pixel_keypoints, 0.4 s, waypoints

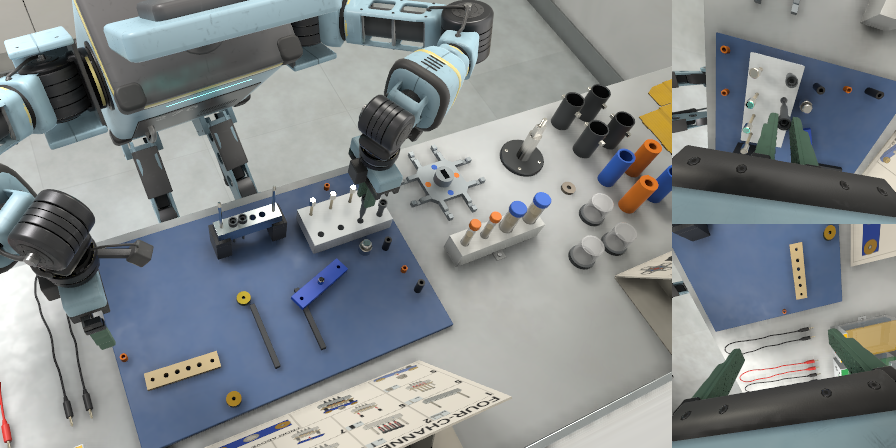R -343 115 856, -10 52 85, 41 80 -44, 110. L 58 -53 1142, -11 53 84, 43 79 -44, 16. Base. Camera 1066, 11 -52 -85

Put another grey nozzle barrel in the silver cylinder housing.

R239560500 L513392441508463448500443446 B500500500
